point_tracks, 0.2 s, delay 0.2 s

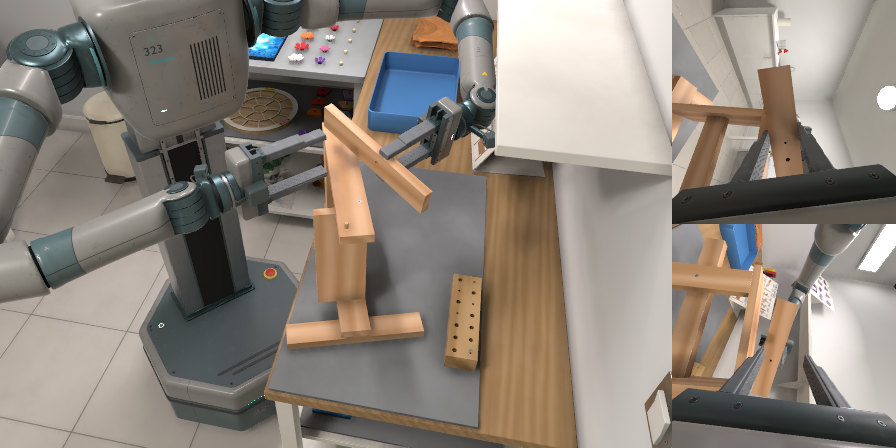R -32 -125 1041, 85 -38 37, -1 -71 -70, 72. L 93 -113 1071, -78 48 -40, 5 -59 -81, 50. Base. Camera 1818, -1 -71 -71
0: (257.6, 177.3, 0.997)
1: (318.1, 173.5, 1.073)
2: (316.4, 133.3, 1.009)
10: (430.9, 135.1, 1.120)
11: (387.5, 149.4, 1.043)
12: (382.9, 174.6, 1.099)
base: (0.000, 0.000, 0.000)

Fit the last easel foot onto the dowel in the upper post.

0: (257.9, 177.4, 0.997)
1: (318.4, 173.7, 1.073)
2: (316.7, 133.5, 1.009)
10: (413.4, 133.0, 1.083)
11: (361.0, 141.1, 1.017)
12: (360.1, 167.2, 1.059)
